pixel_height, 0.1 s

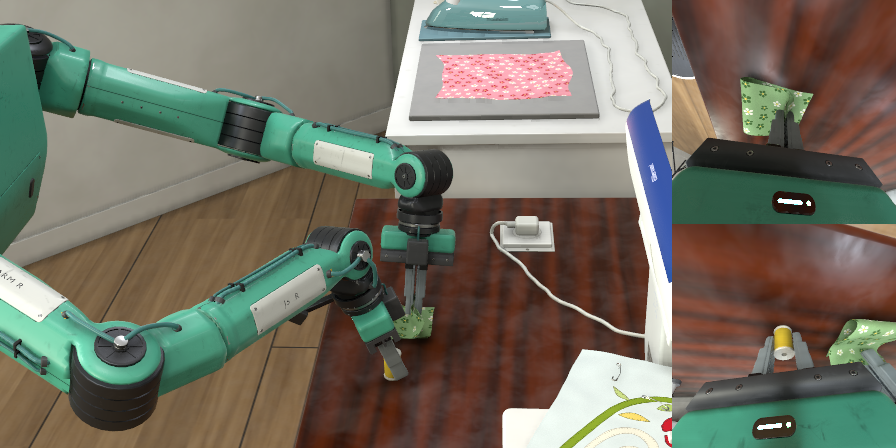R 23 928 1335, 33 94 8, -22 0 98, 26. L 59 923 1478, -11 96 -26, 99 9 -10, 2. Camera 949, -3 46 89, 100 7 0

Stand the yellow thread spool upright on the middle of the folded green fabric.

R394362021500500500492 L413306025500500500511
